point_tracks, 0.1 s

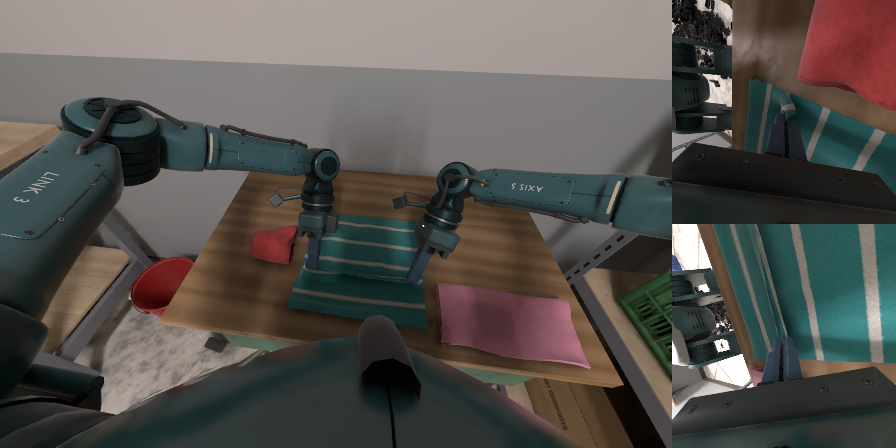R 163 108 530, -31 90 30, 16 -27 95, 2. L -49 84 549, -8 96 26, 15 -25 96, 2. Base. Camera 1294, 0 -68 -73
0: (437.3, 222.8, 0.494)
1: (413.1, 276.6, 0.520)
2: (411.7, 271.8, 0.541)
10: (316.1, 207.7, 0.517)
11: (313.7, 259.5, 0.560)
12: (311.4, 263.5, 0.539)
base: (0.000, 0.000, 0.000)

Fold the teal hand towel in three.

0: (436.3, 223.4, 0.505)
1: (412.9, 276.3, 0.530)
2: (411.6, 271.9, 0.550)
10: (317.1, 209.0, 0.528)
11: (313.8, 260.0, 0.569)
12: (311.7, 263.6, 0.549)
